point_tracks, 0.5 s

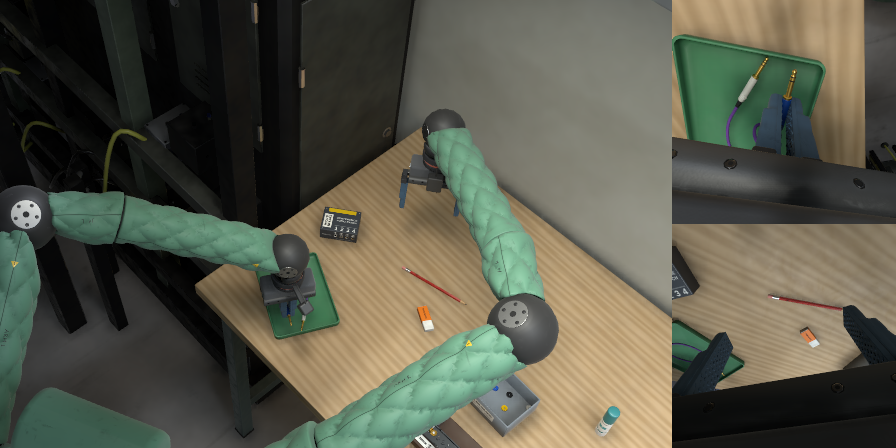R 207 -41 1894, -7 73 68, 99 15 -7, 110. L -106 189 1872, -5 60 80, -97 17 -19, 7. Camera 1665, 4 -60 -80
0: (436.6, 162.6, 1.812)
1: (399.5, 200.1, 1.898)
2: (457.7, 209.1, 1.890)
10: (286.7, 279.2, 1.777)
11: (280.7, 310.6, 1.870)
12: (292.6, 308.3, 1.875)

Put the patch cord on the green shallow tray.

10: (286.6, 281.4, 1.809)
11: (282.7, 312.4, 1.902)
12: (290.9, 309.1, 1.908)
